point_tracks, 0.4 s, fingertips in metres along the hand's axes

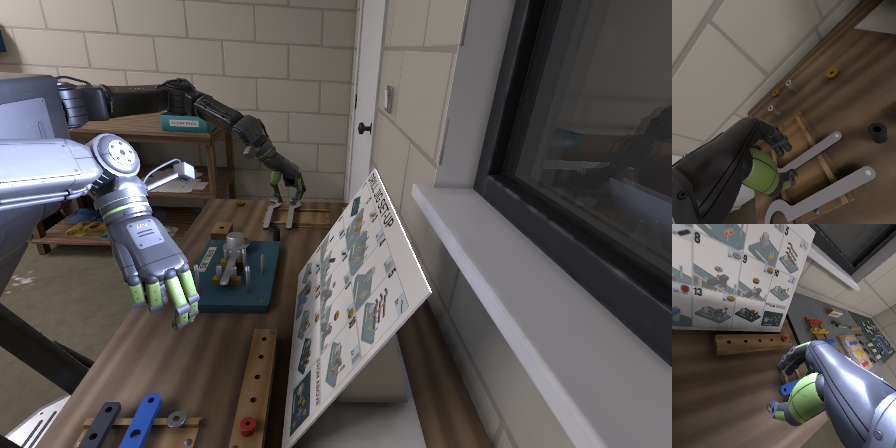R -241 122 540, -6 90 42, 75 32 -58, 47, tips 15 16 124, 24 78 125, 6 78 126, -10 40 66, -22 39 59. L -144 -75 1088, -5 86 50, -100 -2 -7, 27, tips 15 -26 124, 24 -68 125, 7 -68 125, -10 -40 66, -21 -39 60. Base. Camera 478, 6 -90 -43
0: (159.0, 233.4, 0.489)
1: (160.0, 296.5, 0.559)
2: (182.3, 317.3, 0.520)
3 thumb: (0.015, 0.016, 0.124)
4 index: (0.024, 0.078, 0.125)
5 middle: (0.006, 0.078, 0.126)
6 ring: (-0.010, 0.040, 0.066)
7 little: (-0.022, 0.039, 0.059)
10: (285.8, 159.1, 1.028)
11: (278.4, 197.5, 1.086)
12: (294.3, 198.0, 1.089)
13 thumb: (0.015, -0.026, 0.124)
14 index: (0.024, -0.068, 0.125)
15 middle: (0.007, -0.068, 0.125)
16 ring: (-0.010, -0.040, 0.066)
17 little: (-0.021, -0.039, 0.060)
base: (0.000, 0.000, 0.000)

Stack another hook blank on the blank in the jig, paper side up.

0: (159.0, 232.9, 0.489)
1: (160.0, 296.1, 0.559)
2: (182.3, 316.8, 0.520)
3 thumb: (0.015, 0.015, 0.124)
7 little: (-0.021, 0.039, 0.058)
10: (290.3, 162.6, 1.074)
11: (282.8, 198.9, 1.135)
12: (297.9, 199.4, 1.138)
14 index: (0.024, -0.067, 0.125)
16 ring: (-0.010, -0.041, 0.065)
